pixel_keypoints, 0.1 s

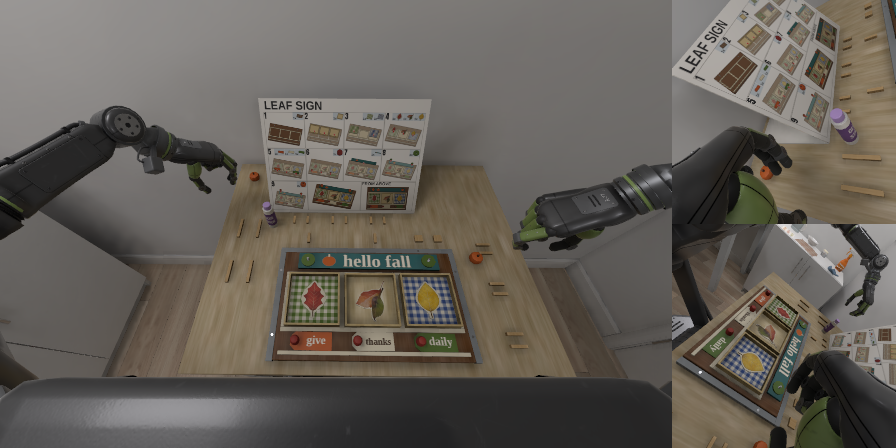R 361 45 461, 0 56 83, -100 -1 1, 24, tips 16 20 107, 16 74 108, 6 43 74, -10 40 66, -21 39 60. L -297 -103 644, 0 57 82, -81 49 -34, 46, tips 15 -16 124, 24 -77 125, 6 -78 125, -10 -40 66, -22 -40 60. Base. Head 0 56. Camera 1405, 0 -56 -83

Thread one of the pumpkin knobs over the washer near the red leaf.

R751476500t500500500i500500500m500500500r500500500l500500500 L378373578383438565407418572t500500500i500501500m500501500r500500500l500500500 B500500500 E501500
